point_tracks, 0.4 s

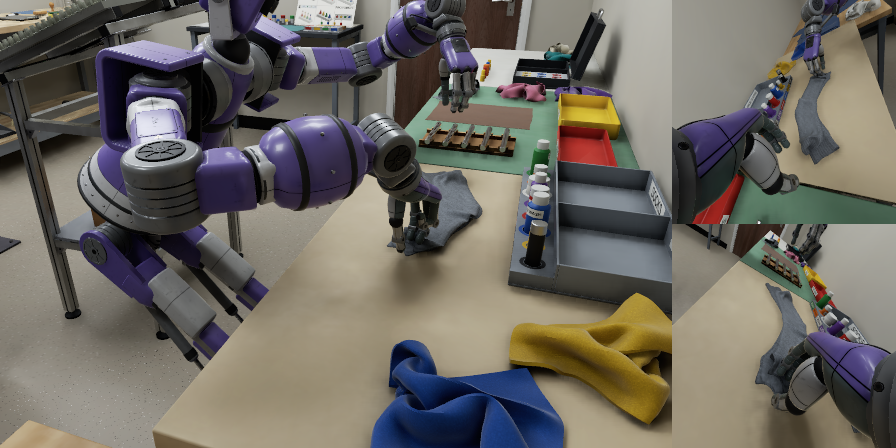R 121 26 915, 0 89 45, 64 -35 69, 28, tips 15 25 124, 23 68 125, 6 68 125, -10 40 66. L 258 -270 1219, 0 89 45, -27 -43 86, 42, tips 15 -18 124, 24 -75 125, 6 -76 125, -10 -40 66. Base. Camera 455, 0 -89 -45
0: (411.7, 171.3, 0.862)
1: (399.4, 243.7, 0.899)
2: (415.0, 233.3, 0.932)
3: (0.015, 0.025, 0.124)
4: (0.023, 0.068, 0.125)
5: (0.006, 0.068, 0.125)
6: (-0.010, 0.040, 0.066)
10: (456.1, 46.2, 1.165)
11: (444.6, 98.7, 1.246)
12: (457.1, 105.5, 1.192)
13: (0.015, -0.018, 0.124)
14: (0.024, -0.075, 0.125)
15: (0.006, -0.076, 0.125)
16: (-0.010, -0.040, 0.066)
base: (0.000, 0.000, 0.000)

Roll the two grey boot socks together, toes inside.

0: (411.5, 174.6, 0.864)
1: (399.2, 246.7, 0.901)
2: (414.8, 236.2, 0.934)
10: (456.1, 46.2, 1.165)
11: (444.6, 98.8, 1.246)
12: (457.1, 105.6, 1.192)
16: (-0.010, -0.041, 0.066)
